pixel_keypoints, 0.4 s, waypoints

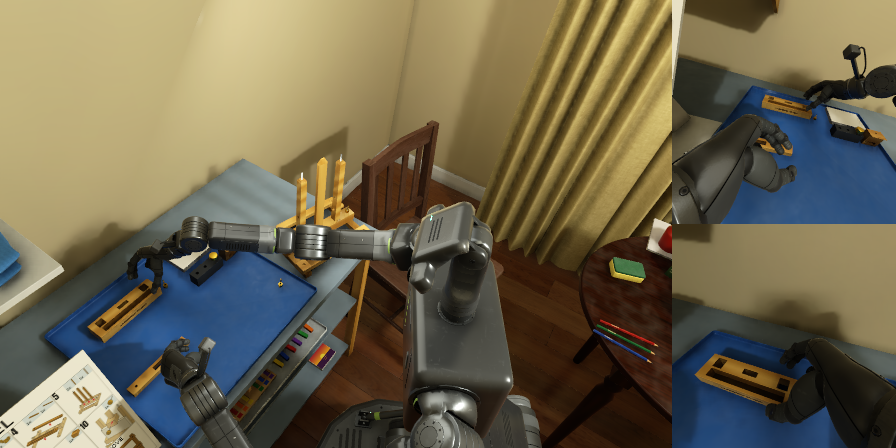R -519 156 1289, -35 89 29, -83 -44 34, 64, tips 15 7 125, 24 86 126, 7 86 125, -10 40 66, -21 40 59. L -336 291 1123, 10 -9 99, 98 18 -8, 24, tips 15 -27 124, 24 -66 125, 6 -66 125, -10 -40 66, -21 -39 60. Base. Camera 1137, 7 -69 -72

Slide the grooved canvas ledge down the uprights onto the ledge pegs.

R323541528323609527302586526i500500500m500500500r500500500l500500500 L335712500367685500348679500t500499500i500500500m500500500r500500500l500500500 B500500500
